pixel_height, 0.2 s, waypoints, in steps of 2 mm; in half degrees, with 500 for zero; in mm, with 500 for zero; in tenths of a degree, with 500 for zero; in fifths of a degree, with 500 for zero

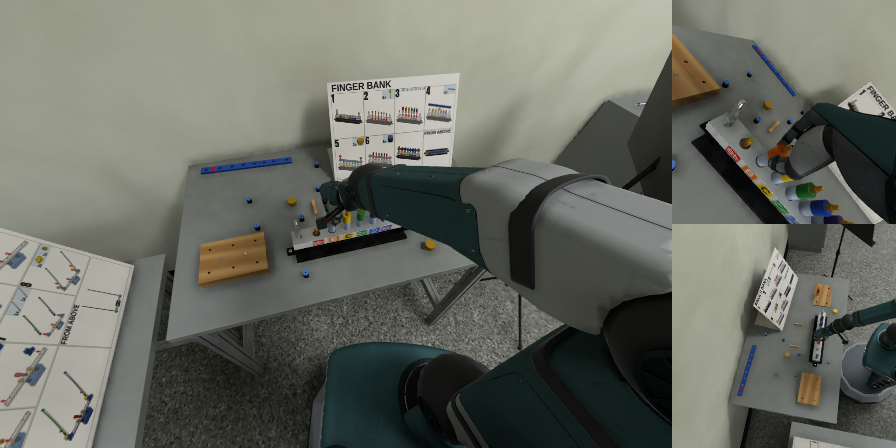R -10 504 407, -2 100 3, -42 -3 91, 6, tips 16 31 124, 16 61 125, 7 45 63. Base. Head 5 53. Camera 1424, 0 79 61, 100 0 0

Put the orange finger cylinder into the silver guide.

R331217458500500500494t502513496i502488496m500500500
